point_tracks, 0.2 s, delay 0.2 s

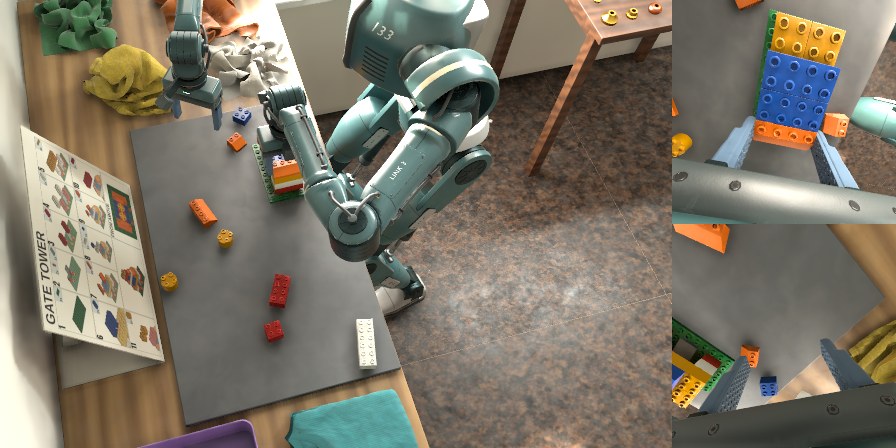R -297 -227 1581, -5 51 86, -95 -29 12, 82. L -104 -125 1555, -5 51 86, 95 -24 20, 63. Base. Camera 1373, 5 -51 -86
0: (190.0, 78.7, 1.478)
1: (218.5, 123.4, 1.575)
2: (174.5, 110.3, 1.587)
10: (285.4, 128.8, 1.452)
11: (304.5, 159.6, 1.563)
12: (266.7, 168.3, 1.547)
base: (0.000, 0.000, 0.000)

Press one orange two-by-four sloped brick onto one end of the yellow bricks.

0: (189.7, 78.9, 1.478)
1: (218.3, 123.6, 1.575)
2: (174.3, 110.5, 1.586)
10: (285.6, 128.6, 1.451)
11: (307.4, 158.8, 1.564)
12: (264.1, 168.8, 1.545)
